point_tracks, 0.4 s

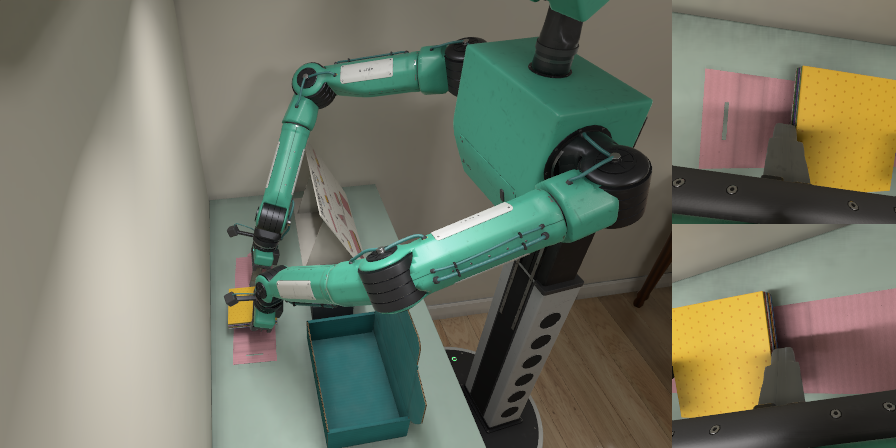R -228 165 1438, -29 87 40, -18 -46 87, 0. L -208 259 1329, -34 59 73, -5 -79 61, 0. Base. Camera 1114, 2 -76 -65
0: (263.0, 245.8, 1.390)
1: (253.0, 284.6, 1.430)
2: (252.7, 280.5, 1.447)
10: (265.3, 301.4, 1.242)
11: (254.1, 320.3, 1.335)
12: (253.7, 327.3, 1.323)
base: (0.000, 0.000, 0.000)

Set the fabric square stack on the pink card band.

0: (264.8, 252.2, 1.399)
1: (254.5, 290.7, 1.437)
2: (254.3, 286.7, 1.454)
10: (265.7, 307.0, 1.253)
11: (255.0, 324.7, 1.348)
12: (254.6, 331.8, 1.336)
